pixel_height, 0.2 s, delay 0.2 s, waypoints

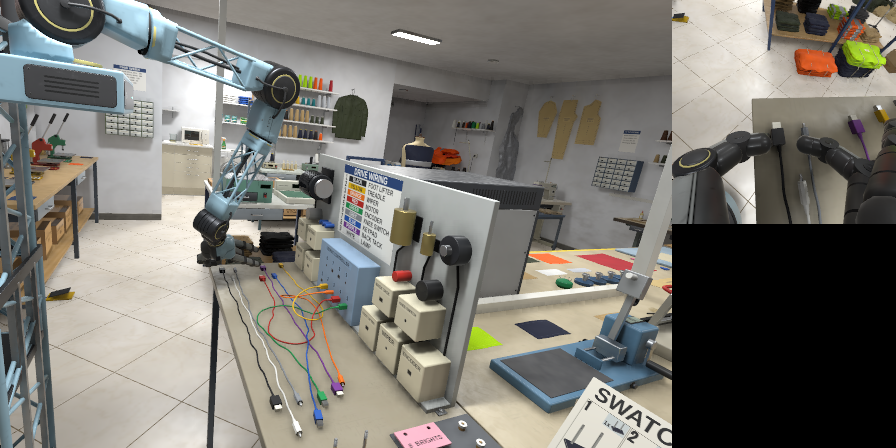R -364 522 1342, -4 71 70, 96 -17 23, 30, tips 0 -28 158, 30 124 157, 0 26 160, -30 123 158. Base. Camera 565, 3 24 97, 99 -11 0

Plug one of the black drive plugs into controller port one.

R222269012500501500501t500500500i500500500m500501501r500501498 B500500500
